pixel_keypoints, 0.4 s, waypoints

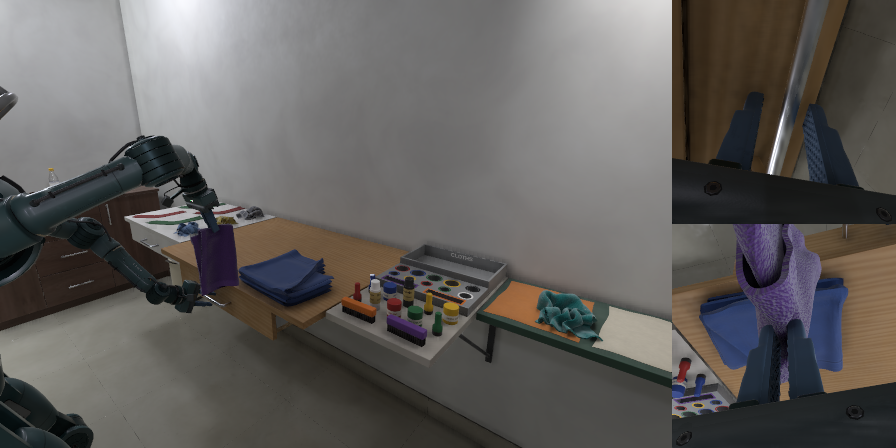R -377 10 1081, 22 84 49, -76 -17 63, 8. L -491 292 1374, 59 25 77, -31 95 -7, 32. Base. Camera 1403, -1 -96 -29

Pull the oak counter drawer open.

R361452500379505503376502497 L346605501374613502376606500 B500500500
